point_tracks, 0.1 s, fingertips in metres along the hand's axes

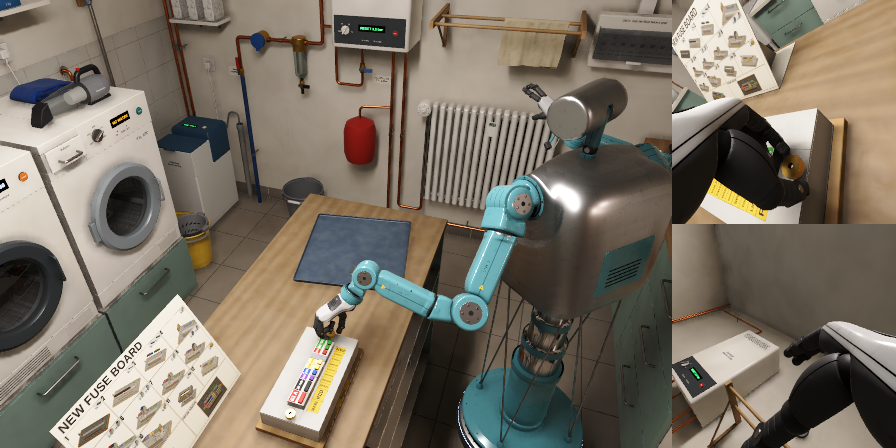R 712 -441 1815, -29 -35 89, -42 -79 -45, 96, tips 15 -12 123, 21 106 124, 4 106 125. L -16 310 1419, 3 82 58, 93 -23 28, 21, tips 15 -21 124, 15 -72 125, 6 -43 74. Base. Camera 2014, -3 -81 -58
0: (551.7, 107.4, 1.708)
1: (533.4, 116.6, 1.841)
2: (525.7, 88.1, 1.789)
3 thumb: (0.015, -0.012, 0.123)
4 index: (0.021, 0.106, 0.124)
5 middle: (0.004, 0.106, 0.125)
10: (328.0, 301.1, 1.349)
11: (336.1, 329.5, 1.424)
12: (322.7, 333.7, 1.413)
13 thumb: (0.015, -0.021, 0.124)
14 index: (0.015, -0.072, 0.125)
15 middle: (0.006, -0.043, 0.074)
base: (0.000, 0.000, 0.000)

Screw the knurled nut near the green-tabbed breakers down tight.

10: (328.3, 301.1, 1.349)
11: (335.6, 329.4, 1.425)
12: (323.8, 333.1, 1.414)
13 thumb: (0.015, -0.025, 0.124)
14 index: (0.015, -0.069, 0.125)
15 middle: (0.006, -0.044, 0.074)
